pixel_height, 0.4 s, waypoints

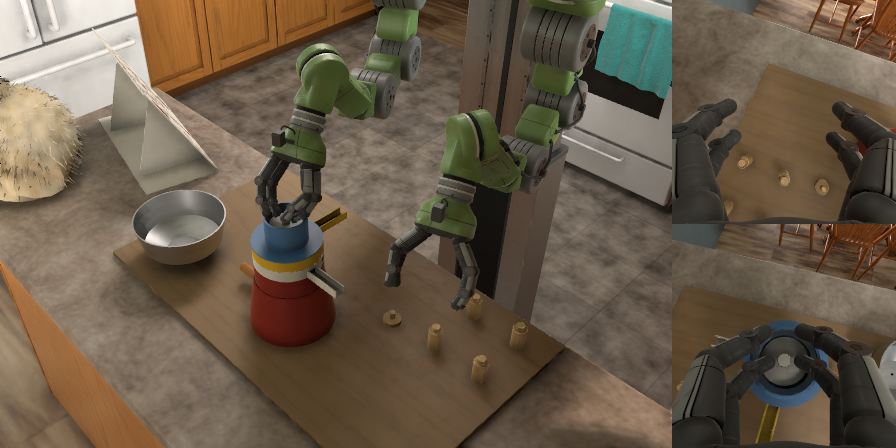R -106 781 1010, -30 80 -52, -86 0 50, 22, tips 19 -19 147, 18 19 147, -18 18 147, -18 -18 146. L 132 811 843, -29 77 -57, -89 0 45, 95, tips 19 56 146, 18 -55 147, -18 -56 147, -18 56 146. Base. Camera 1057, -1 63 78, 100 1 0

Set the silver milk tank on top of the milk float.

R279202295499501499501t500500500i500500500m500500500r500500501 L425289246500500500501t500500500i500500500m500500500r500500500 B500500500
